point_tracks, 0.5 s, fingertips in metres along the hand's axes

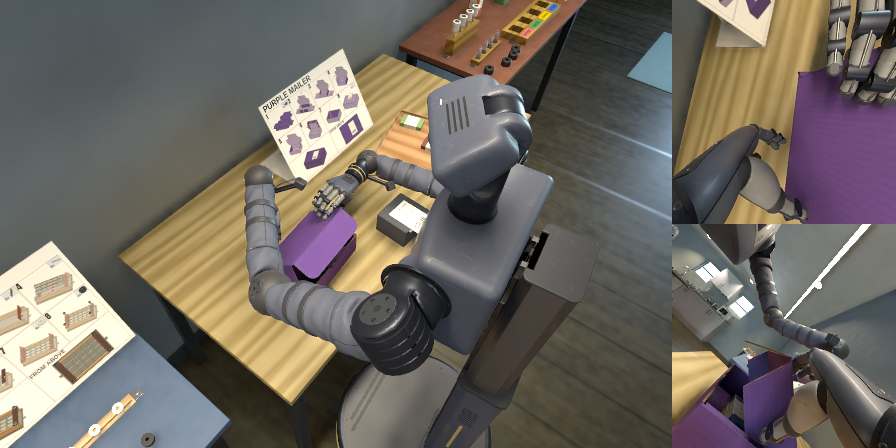R -21 -21 1330, -53 84 9, -25 -6 -97, 88, tips 15 -5 125, 21 97 126, 4 98 125, -13 99 122, -28 98 105. L -167 49 1303, 10 96 27, 13 26 -96, 89, tips 15 5 125, 24 -100 126, 6 -98 125, -10 -40 66, -21 -39 60. Base. Camera 1161, 0 -63 -78
0: (350.5, 179.7, 1.319)
1: (332.4, 217.0, 1.382)
2: (322.5, 214.3, 1.277)
3 thumb: (0.015, -0.005, 0.125)
4 index: (0.021, 0.097, 0.126)
5 middle: (0.004, 0.098, 0.125)
6 ring: (-0.013, 0.099, 0.122)
7 little: (-0.028, 0.098, 0.105)
10: (268.6, 198.8, 1.271)
11: (274.9, 246.8, 1.251)
12: (274.6, 235.2, 1.356)
13 thumb: (0.015, 0.005, 0.125)
14 index: (0.024, -0.100, 0.126)
15 middle: (0.006, -0.098, 0.125)
16 ring: (-0.010, -0.040, 0.066)
17 little: (-0.021, -0.039, 0.060)
base: (0.000, 0.000, 0.000)

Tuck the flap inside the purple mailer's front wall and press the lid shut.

0: (361.9, 169.8, 1.293)
1: (341.7, 207.7, 1.354)
2: (334.2, 204.8, 1.252)
3 thumb: (0.015, 0.000, 0.126)
4 index: (0.021, 0.096, 0.126)
5 middle: (0.004, 0.097, 0.125)
7 little: (-0.028, 0.099, 0.106)
10: (274.4, 204.7, 1.282)
11: (276.0, 253.0, 1.264)
12: (278.9, 239.9, 1.369)
13 thumb: (0.015, 0.006, 0.125)
15 middle: (0.006, -0.099, 0.125)
